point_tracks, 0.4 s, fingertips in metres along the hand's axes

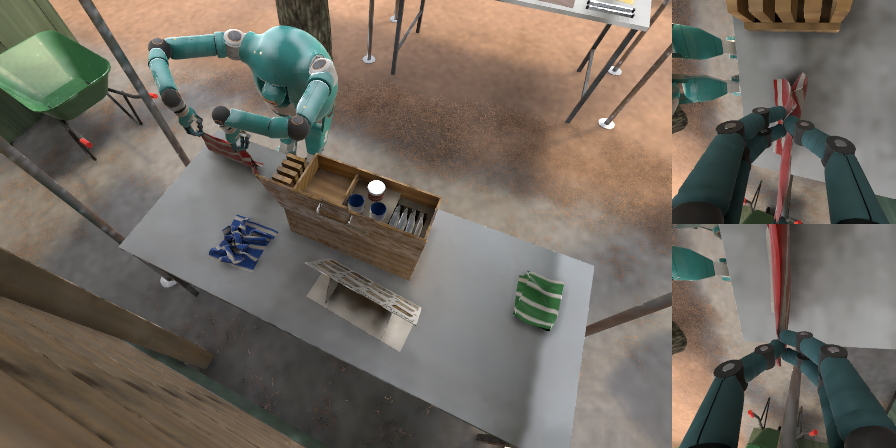R -636 -430 1629, 12 32 94, -41 88 -25, 0, tips 0 -7 146, 12 3 147, -12 4 146. L -417 -348 1573, 11 30 95, -41 88 -24, 0, tips 0 8 146, 12 -6 146, -12 -4 147. Base. Camera 1382, -3 -49 -87
0: (185.0, 114.6, 1.516)
1: (199.5, 128.7, 1.631)
2: (197.3, 132.2, 1.626)
3 thumb: (0.000, -0.007, 0.146)
4 index: (0.012, 0.003, 0.147)
5 middle: (-0.012, 0.004, 0.146)
10: (232.0, 130.8, 1.460)
11: (241.3, 147.5, 1.571)
12: (243.4, 143.8, 1.576)
13 thumb: (0.000, 0.008, 0.146)
14 index: (0.012, -0.006, 0.146)
15 middle: (-0.012, -0.004, 0.147)
base: (0.000, 0.000, 0.000)

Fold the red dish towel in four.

0: (182.3, 123.5, 1.522)
1: (196.9, 137.1, 1.637)
2: (194.7, 140.6, 1.631)
3 thumb: (0.000, 0.009, 0.137)
4 index: (0.012, -0.010, 0.141)
5 middle: (-0.012, -0.008, 0.141)
10: (229.4, 140.0, 1.466)
11: (238.7, 156.0, 1.577)
12: (240.8, 152.3, 1.582)
13 thumb: (0.000, -0.008, 0.137)
14 index: (0.012, 0.006, 0.141)
15 middle: (-0.012, 0.011, 0.140)
